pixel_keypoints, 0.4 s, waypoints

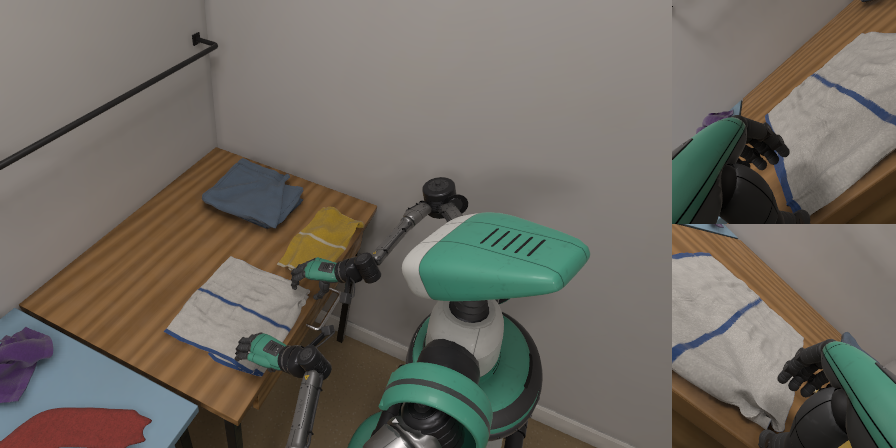R -85 189 1366, -37 60 71, -87 -49 -4, 51, tips 15 14 124, 21 80 125, 4 80 125, -13 80 122, -28 82 109. L -190 334 1196, -37 56 75, 77 63 -9, 58, tips 15 -10 124, 21 -83 125, 4 -83 125, -12 -84 122, -28 -86 109. Base. Camera 1952, 9 -73 -67

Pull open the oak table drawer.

R474535472479583468459572477t500501500i500500500m500500500r499499500l500501500 L425637471436692462408664476t500500500i500500500m500500500r500500500l500500500 B500500500
